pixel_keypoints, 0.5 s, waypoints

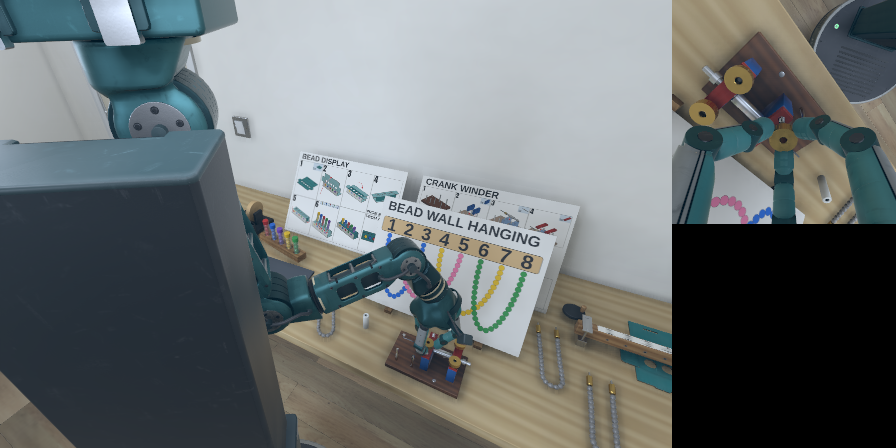R 203 260 744, 3 83 56, -99 -7 15, 20, tips 0 -19 152, 15 9 152, -16 9 153. Base. Camera 738, -3 -83 -56

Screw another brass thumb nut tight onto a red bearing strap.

R597622508596679509584677506t500506498i493495497m508493496 B500500500
